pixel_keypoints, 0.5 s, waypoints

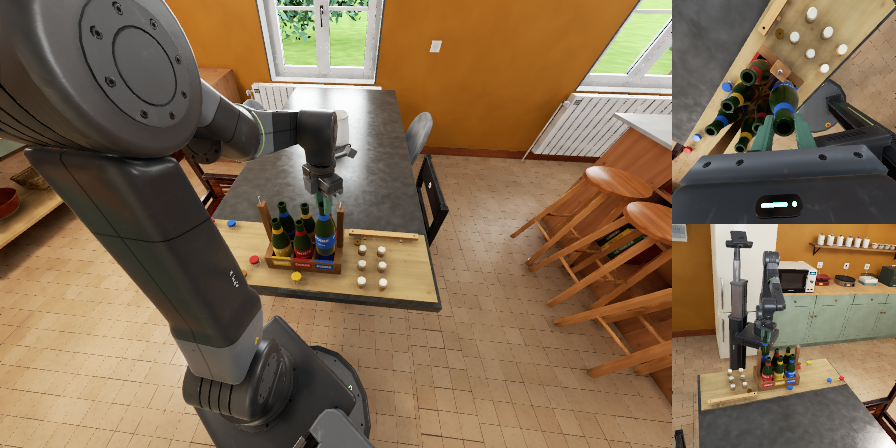R -35 -49 636, 0 67 75, 63 58 -51, 28. Base. Head -49 48. Camera 763, 0 -67 -74

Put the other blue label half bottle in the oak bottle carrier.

R484424525482470517489480527 B500500500 E501500
